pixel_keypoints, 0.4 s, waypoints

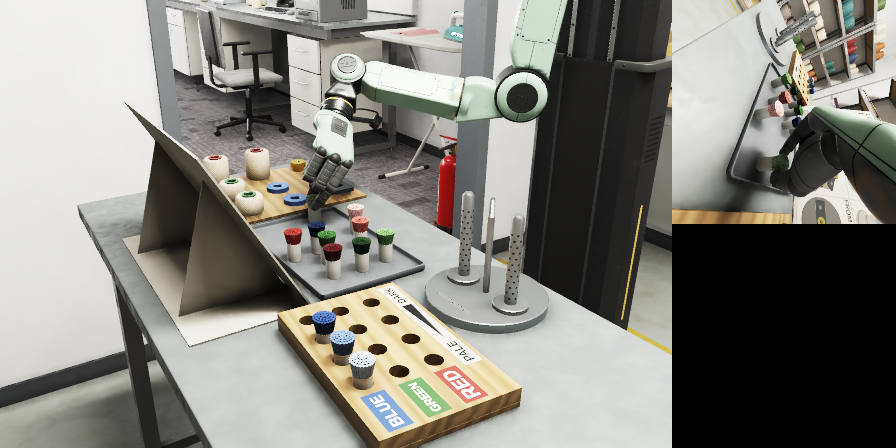R -40 -51 1253, -45 86 24, 19 36 -91, 13, tips 19 33 149, 20 78 151, 8 52 89, -13 48 80. Camera 504, -2 -92 -40

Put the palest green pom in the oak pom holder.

R506374499477454494479459504t501513496i502488497m500500493r500500495
